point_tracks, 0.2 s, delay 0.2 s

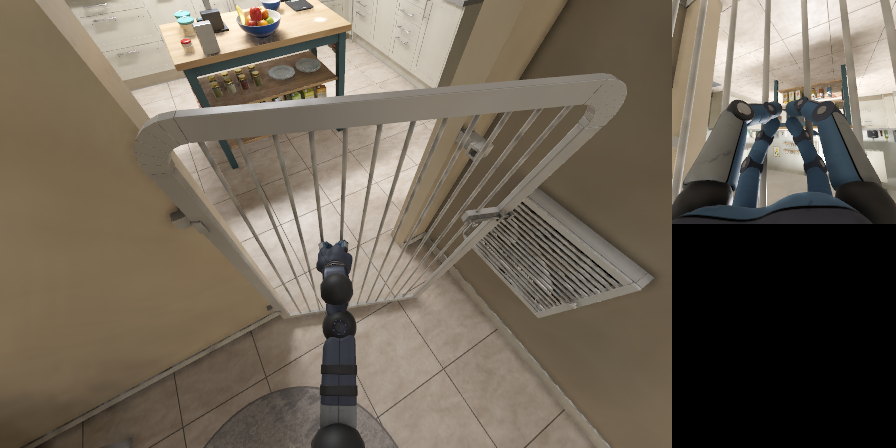R -8 82 759, -4 -23 97, -73 -66 -19, 12, tips 0 -14 146, 14 0 147, 0 14 146, -17 -1 148. Base. Head 0 58. Camera 994, 0 -53 -85
0: (333.6, 264.2, 0.642)
1: (336.1, 252.3, 0.762)
2: (328.6, 245.8, 0.756)
3: (0.000, -0.014, 0.146)
4: (0.014, 0.000, 0.147)
5: (0.000, 0.014, 0.146)
6: (-0.017, -0.001, 0.148)
base: (0.000, 0.000, 0.000)
head: (0.001, 1.014)

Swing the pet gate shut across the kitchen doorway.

0: (333.7, 252.5, 0.661)
1: (334.8, 242.0, 0.781)
2: (327.2, 236.0, 0.774)
3: (0.000, -0.014, 0.147)
4: (0.015, 0.000, 0.147)
5: (0.000, 0.014, 0.147)
6: (-0.015, 0.000, 0.147)
head: (0.000, 1.014)
